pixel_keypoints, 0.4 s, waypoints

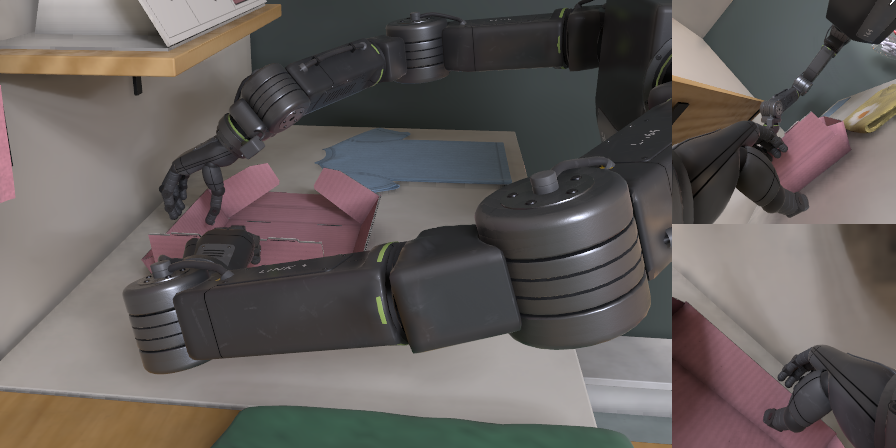R -198 -14 1073, -13 91 38, -98 -18 9, 36, tips 13 14 105, 18 64 105, 4 64 105, -11 64 102, -23 65 92. L -92 64 799, 7 44 89, -7 90 -44, 55, tips 12 -5 104, 18 -73 106, 4 -74 106, -10 -74 102, -23 -76 91. Base. Camera 429, -1 -93 -37

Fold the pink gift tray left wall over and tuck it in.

R362368503378496503336485503t500500500i500500500m500500500r500500500l500500500 L387517500405647499414539501t500500500i500499500l500500500 B500500500
